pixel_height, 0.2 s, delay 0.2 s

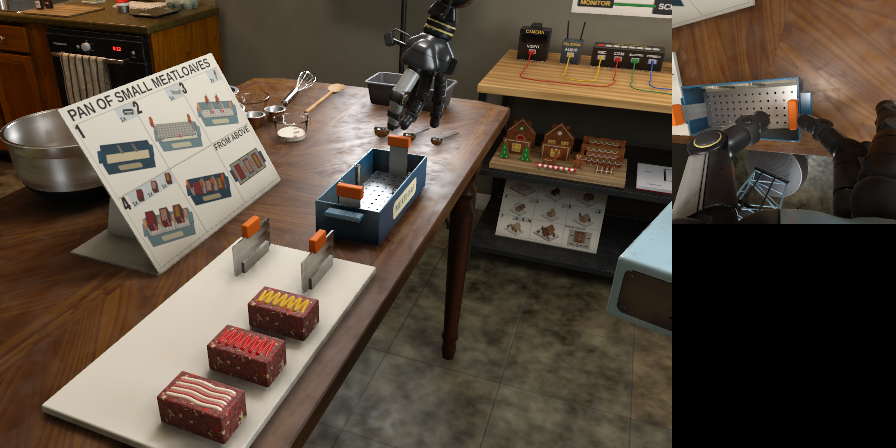R 133 418 1260, -36 93 -10, 48 28 83, 36, tips 0 -31 175, 30 116 164, 0 28 178, -30 116 164. Camera 562, 0 46 89, 100 0 0

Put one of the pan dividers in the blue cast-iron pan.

R389125154508532496501t500499500i500507494m500501501r500507494
